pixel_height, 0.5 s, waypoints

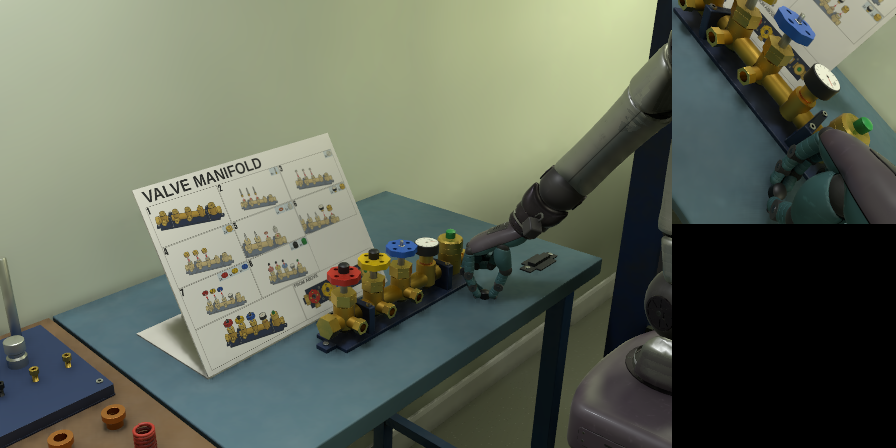R 260 616 1165, 0 100 0, -91 0 42, 11, tips 15 32 124, 24 58 126, 6 58 125, -10 40 64, -21 39 58. Base. Camera 632, 0 38 92, 100 1 0

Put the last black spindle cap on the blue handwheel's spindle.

R480265069501502501489t501508498i499495498m500495498r500500495l501501496
